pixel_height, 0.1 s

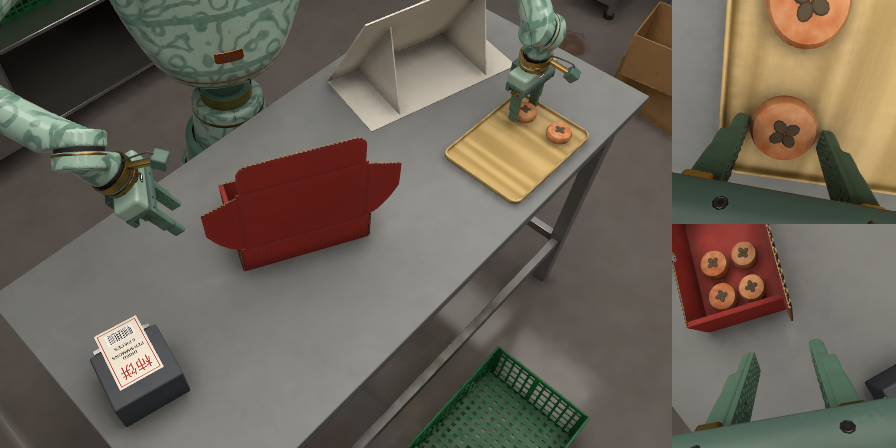R -273 908 677, 46 88 10, 26 -2 -97, 45. L 421 1086 1111, 4 100 -4, -74 0 -67, 61. Base. Camera 1113, 0 81 59, 100 0 0

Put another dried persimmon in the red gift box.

R173215204 L522107026500500500498 B500500500
